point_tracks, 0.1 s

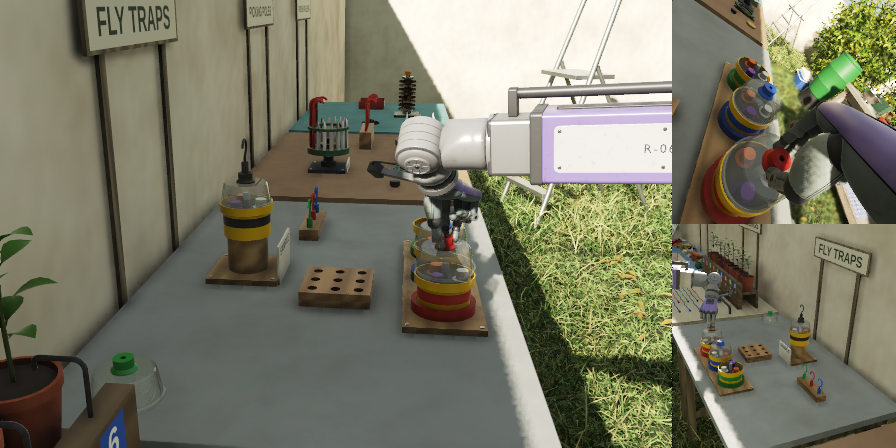R 185 24 1172, 8 91 41, 53 -39 76, 19, tips 16 29 121, 24 64 123, 7 63 122, -8 29 64, -17 31 57. Base. Camera 521, 0 -95 -30
0: (443.4, 170.1, 1.123)
1: (440.1, 241.9, 1.157)
2: (449.6, 232.5, 1.187)
3: (0.016, 0.029, 0.121)
4: (0.024, 0.064, 0.123)
5: (0.007, 0.063, 0.122)
6: (-0.008, 0.029, 0.064)
7: (-0.017, 0.031, 0.057)
base: (0.000, 0.000, 0.000)

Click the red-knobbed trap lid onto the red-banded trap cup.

0: (444.2, 171.3, 1.125)
1: (441.6, 242.0, 1.161)
2: (447.5, 236.6, 1.180)
3: (0.019, 0.049, 0.113)
4: (0.022, 0.053, 0.120)
5: (0.006, 0.053, 0.119)
6: (-0.008, 0.029, 0.063)
7: (-0.016, 0.031, 0.058)
